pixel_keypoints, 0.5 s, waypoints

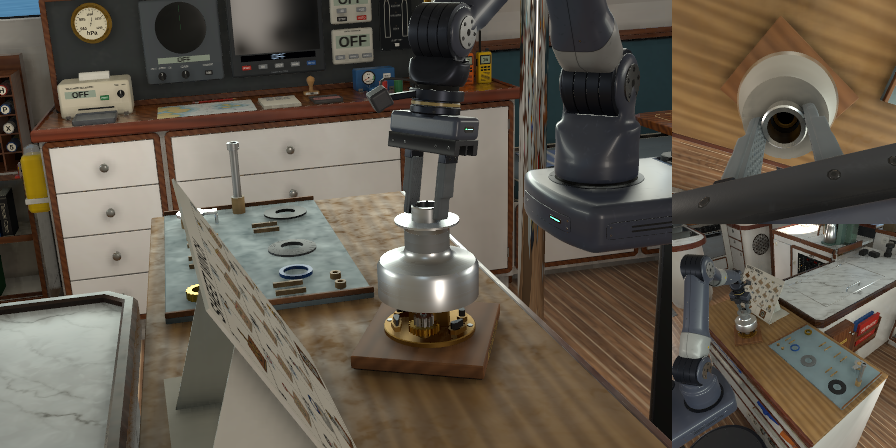R 117 -22 1096, -7 98 18, -69 -18 70, 39. Base. Camera 1368, -6 -95 -30

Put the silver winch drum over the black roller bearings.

R597367508595506520583501496 B500500500
